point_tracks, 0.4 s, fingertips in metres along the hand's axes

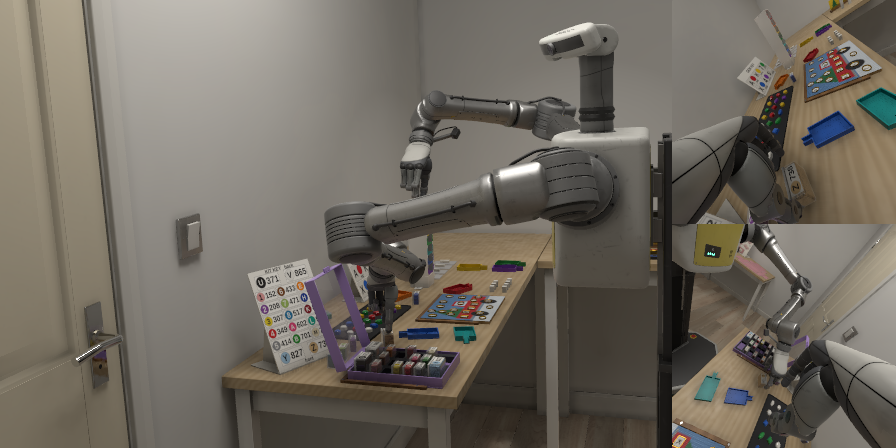R 222 -70 2029, 5 99 16, -45 16 -88, 24, tips 14 23 134, 16 79 136, 7 47 80, -11 43 71. L 127 243 1899, 6 99 16, 10 15 -98, 45, tips 12 -9 134, 16 -93 136, 7 -47 80, -11 -44 71. Base. Camera 609, -6 -99 -16
0: (417.6, 150.9, 2.010)
1: (421.8, 195.3, 2.049)
2: (416.0, 197.5, 2.010)
3 thumb: (0.014, 0.023, 0.134)
4 index: (0.016, 0.079, 0.136)
5 middle: (0.007, 0.047, 0.080)
6 ring: (-0.011, 0.043, 0.071)
10: (384.2, 273.8, 1.880)
11: (388.7, 324.9, 1.867)
12: (384.3, 317.6, 1.931)
13 thumb: (0.012, -0.009, 0.134)
14 index: (0.016, -0.093, 0.136)
15 middle: (0.007, -0.047, 0.080)
16 ring: (-0.011, -0.044, 0.071)
base: (0.000, 0.000, 0.000)

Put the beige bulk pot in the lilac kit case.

0: (417.5, 150.9, 2.010)
1: (421.8, 195.3, 2.049)
2: (415.9, 197.5, 2.009)
3 thumb: (0.014, 0.022, 0.134)
10: (384.4, 282.2, 1.881)
11: (388.9, 333.2, 1.869)
12: (384.5, 325.7, 1.932)
16 ring: (-0.011, -0.043, 0.072)
